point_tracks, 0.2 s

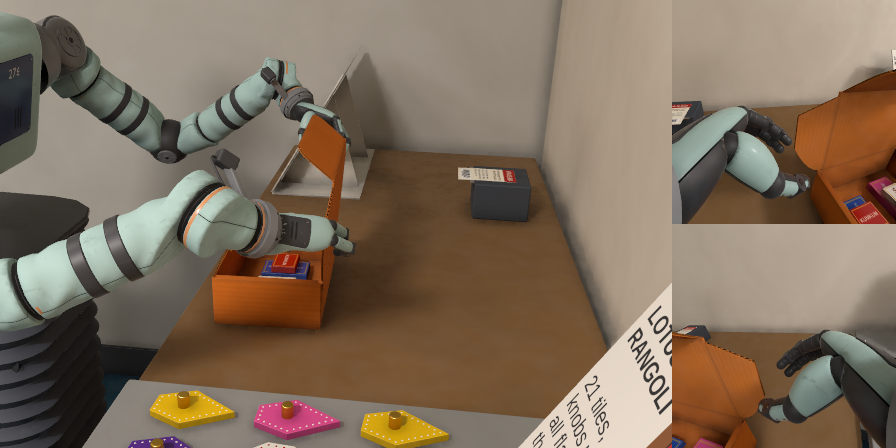R -23 23 946, 11 22 97, 99 7 -13, 39, tips 12 14 104, 17 65 105, 3 66 105. L -26 -127 1318, -5 87 -48, -99 0 10, 38, tips 12 -14 104, 18 -64 106, 3 -65 105. Base. Camera 556, 2 -92 -38
0: (302.4, 219.9, 0.829)
1: (293.6, 239.2, 0.949)
2: (339.7, 242.8, 0.942)
3: (0.012, 0.014, 0.104)
4: (0.017, 0.065, 0.105)
5: (0.003, 0.066, 0.105)
10: (324.1, 97.2, 1.376)
11: (303.9, 151.3, 1.321)
12: (336.6, 151.1, 1.315)
13: (0.012, -0.014, 0.104)
14: (0.018, -0.064, 0.106)
15: (0.003, -0.065, 0.105)
base: (0.000, 0.000, 0.000)

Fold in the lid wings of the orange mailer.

0: (300.8, 219.1, 0.829)
1: (292.5, 238.8, 0.949)
2: (338.8, 242.4, 0.942)
3: (0.013, 0.014, 0.104)
5: (0.003, 0.065, 0.105)
10: (335.8, 98.4, 1.379)
11: (317.2, 149.9, 1.316)
12: (351.2, 150.4, 1.315)
14: (0.018, -0.065, 0.106)
15: (0.003, -0.066, 0.105)
